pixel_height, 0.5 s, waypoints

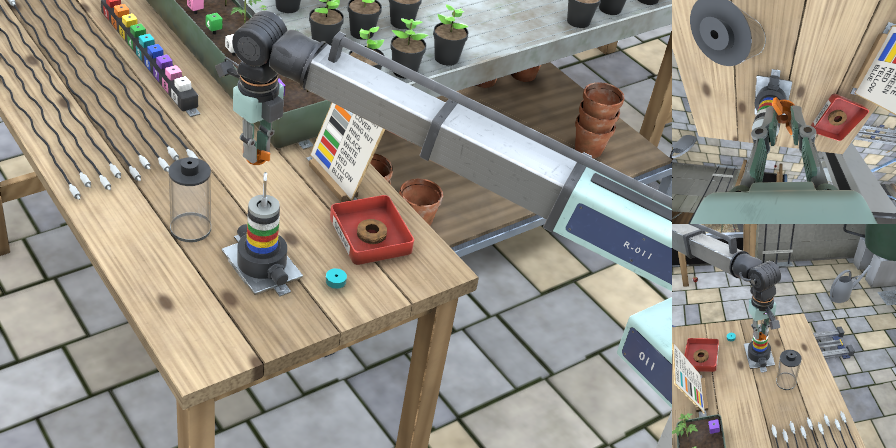R -51 1215 1545, 0 100 0, 72 0 70, 18. Base. Camera 1421, 5 67 75, 100 -7 0

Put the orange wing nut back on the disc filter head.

R265155252500473499482
